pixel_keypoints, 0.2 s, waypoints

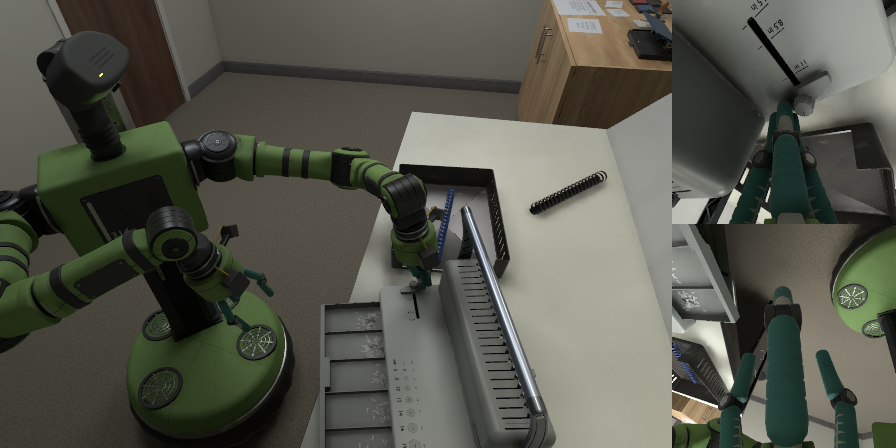R -161 152 762, 34 60 72, -83 56 -7, 74. L 183 120 847, 29 73 61, -94 11 31, 2. Camera 722, -5 -74 -67

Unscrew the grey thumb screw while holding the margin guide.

R389580510450594497417638517 L561529498566589501574588505
